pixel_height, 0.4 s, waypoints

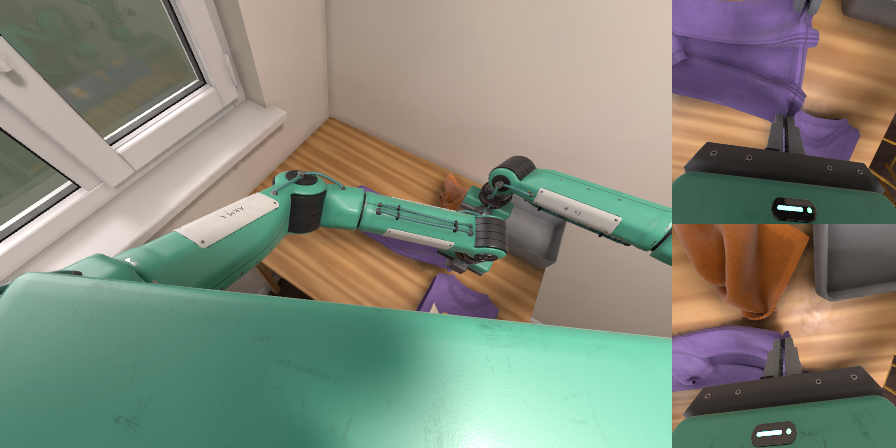R 389 668 381, -3 100 -4, 84 0 -55, 5. L 310 666 260, 9 99 13, 84 0 -55, 4. Base. Head 6 60. Camera 765, 0 87 50, 100 0 0

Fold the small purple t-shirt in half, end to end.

R478225110500500500501 L457264107500500500502 B500500500
